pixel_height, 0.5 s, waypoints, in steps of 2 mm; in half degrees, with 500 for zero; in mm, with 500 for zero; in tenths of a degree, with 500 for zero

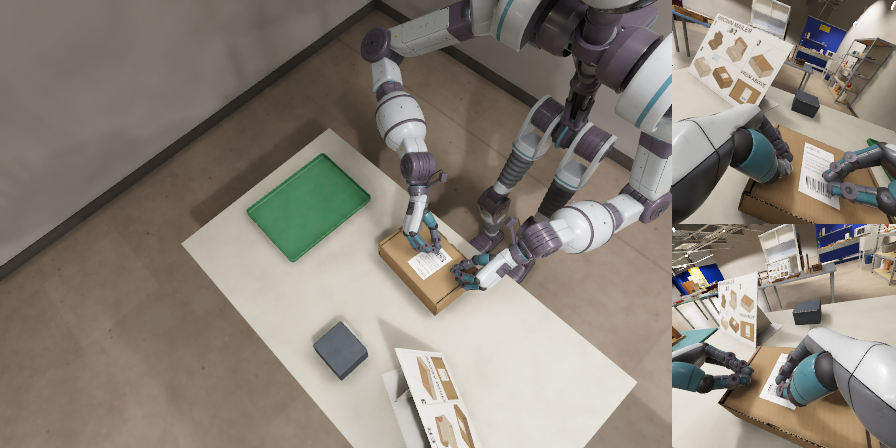R 165 1401 651, 53 70 -49, -72 6 -69, 0, tips 22 51 153, 30 66 154, 6 61 153. L 226 1401 570, -67 66 34, 41 -6 91, 0, tips 21 -49 153, 30 -64 155, 6 -62 153. Base. Camera 2291, -9 88 47, 100 10 0

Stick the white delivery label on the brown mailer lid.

R439243443500500500500t500504499i500498499m500502501 L457270443500500499500t500497499i500503499m500499501 B500500500
